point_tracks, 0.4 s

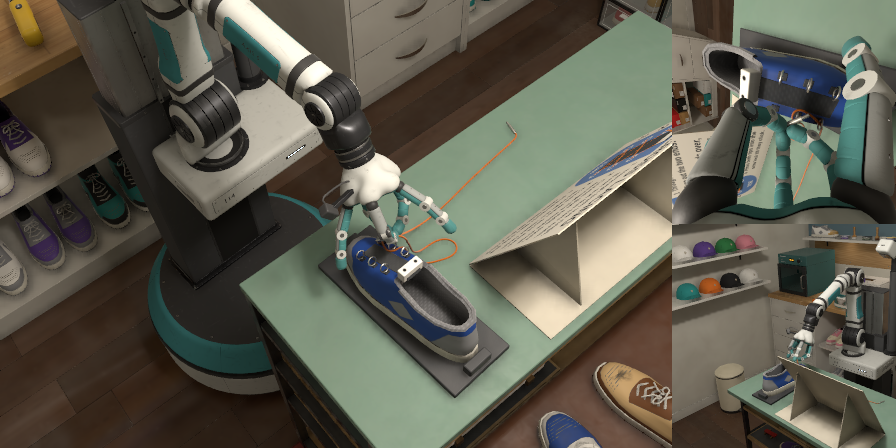R 97 21 1191, 41 81 41, 11 -49 87, 2, tips 0 -8 133, 94 -31 143, 7 8 134, -5 6 133, -94 -30 142. Base. Camera 1114, -8 -58 -81
0: (365.2, 174.4, 1.142)
1: (393.9, 239.2, 1.181)
2: (394.4, 232.6, 1.200)
3: (0.000, -0.008, 0.133)
4: (0.094, -0.031, 0.143)
5: (0.007, 0.008, 0.134)
6: (-0.005, 0.006, 0.133)
7: (-0.094, -0.030, 0.142)
base: (0.000, 0.000, 0.000)

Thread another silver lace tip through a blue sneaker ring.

0: (343.0, 184.1, 1.169)
1: (377.5, 248.8, 1.186)
2: (381.4, 243.2, 1.202)
3: (0.000, -0.005, 0.131)
4: (0.094, -0.030, 0.143)
5: (0.003, 0.004, 0.131)
6: (-0.002, 0.004, 0.131)
